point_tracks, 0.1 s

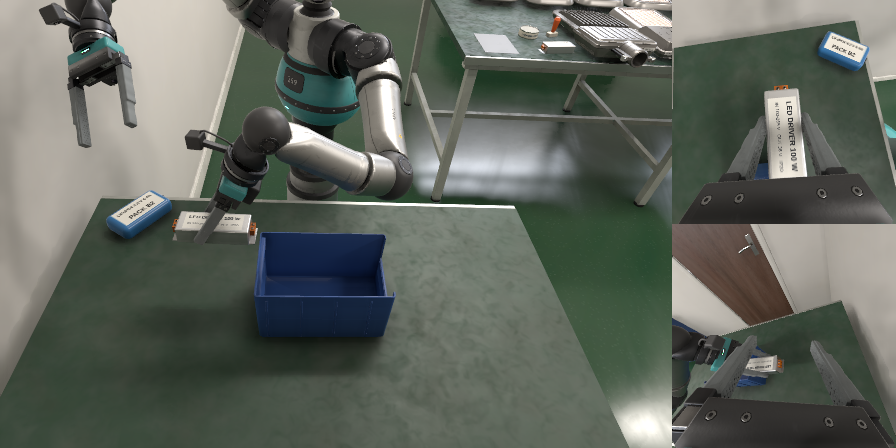R -353 -146 714, 23 95 -21, -91 29 29, 80. L -228 3 806, -55 61 57, 0 -69 73, 48. Camera 737, 7 -72 -69
0: (95.9, 60.0, 0.739)
1: (131.2, 116.6, 0.699)
2: (81.1, 139.2, 0.728)
10: (233.6, 179.2, 0.737)
11: (208.0, 211.7, 0.830)
12: (199.8, 238.5, 0.781)

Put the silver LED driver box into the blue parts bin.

0: (96.2, 59.9, 0.739)
1: (131.4, 116.5, 0.699)
2: (81.3, 139.1, 0.728)
10: (262.0, 177.4, 0.734)
11: (231.3, 213.7, 0.821)
12: (228.0, 236.8, 0.779)
